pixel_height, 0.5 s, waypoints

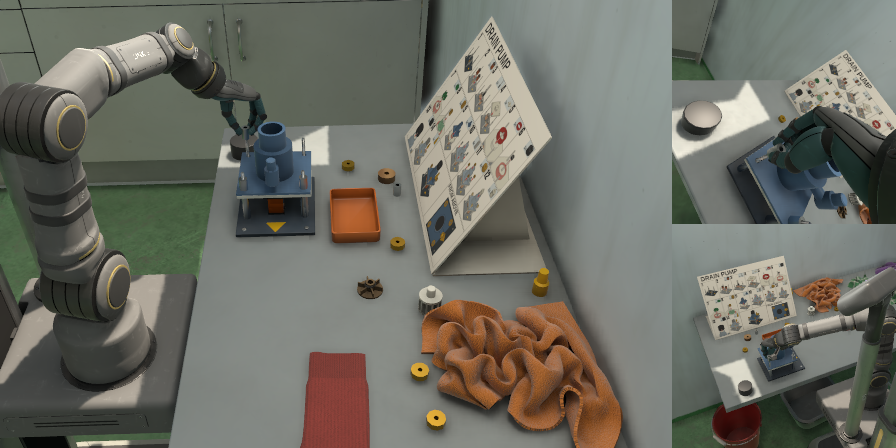R -174 679 1105, 2 100 3, 93 -3 38, 7, tips 13 29 104, 18 49 106, 4 49 105. Base. Camera 809, -1 63 77, 100 1 0

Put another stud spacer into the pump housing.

R245138107500500500493t501507498i499495498m500497499 B500500500
